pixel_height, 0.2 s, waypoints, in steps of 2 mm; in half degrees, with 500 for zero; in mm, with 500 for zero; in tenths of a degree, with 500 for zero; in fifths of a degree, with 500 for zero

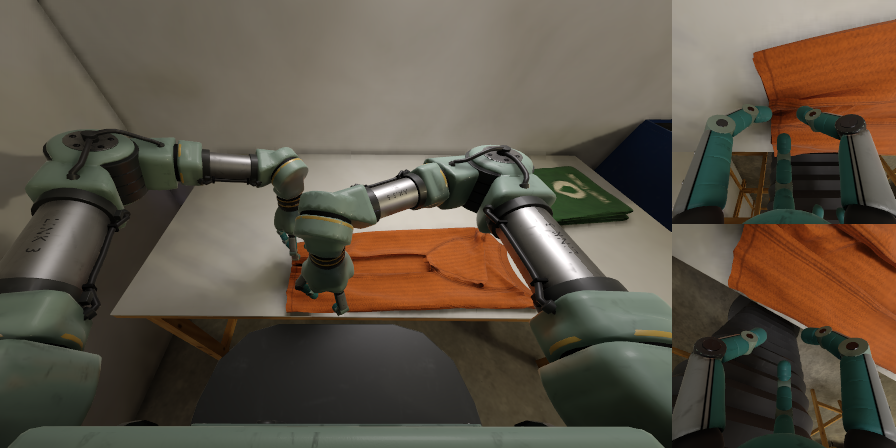R -15 470 217, 0 100 0, 100 0 0, 46, tips 0 -31 146, 27 16 147, -26 15 147. L -105 519 373, 0 99 -14, 86 7 50, 34, tips 0 25 147, 22 -12 147, -22 -13 147. Base. Head 0 48. Camera 1389, 0 75 67, 100 0 0

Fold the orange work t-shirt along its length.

R328293460500500500501t500500500i500500500m500500500 L296245436501495501505t500504500i504498500m496498500 B500500500 E500500
